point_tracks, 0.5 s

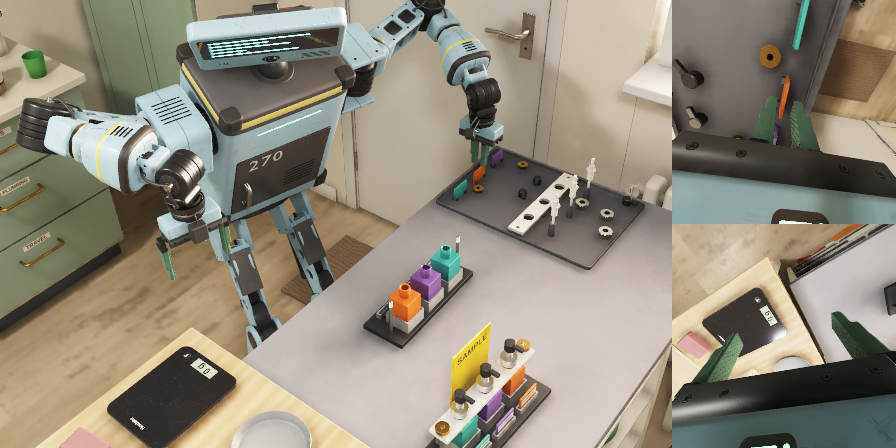R -270 71 1585, 6 78 63, 83 -39 40, 110. L 396 -178 2221, 6 78 63, -74 -39 55, 18. Base. Camera 1362, -6 -77 -63
0: (187.5, 211.3, 1.510)
1: (168.0, 272.5, 1.560)
2: (227.3, 245.9, 1.611)
10: (480.6, 121.5, 2.146)
11: (472.5, 156.3, 2.231)
12: (484.1, 161.0, 2.210)
base: (0.000, 0.000, 0.000)

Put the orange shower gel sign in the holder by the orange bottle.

0: (187.5, 211.2, 1.510)
1: (168.0, 272.4, 1.560)
2: (227.3, 245.8, 1.611)
10: (481.3, 120.7, 2.151)
11: (473.2, 155.6, 2.236)
12: (484.9, 160.2, 2.216)
